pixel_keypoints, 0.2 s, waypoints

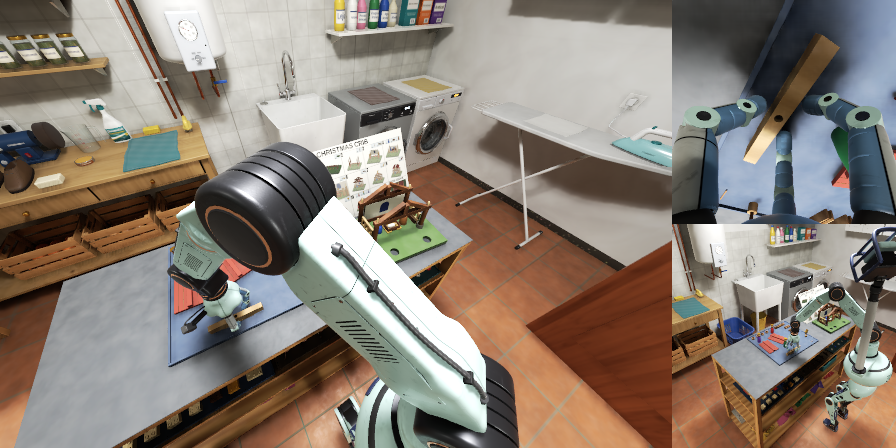R -290 261 647, 0 69 73, -47 -64 60, 40, tips 0 -28 147, 25 14 146, -24 14 147. Base. Camera 684, 0 -69 -73

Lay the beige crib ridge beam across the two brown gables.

R384605499402645504397622496t500503500i499499501m503498500 B500500500
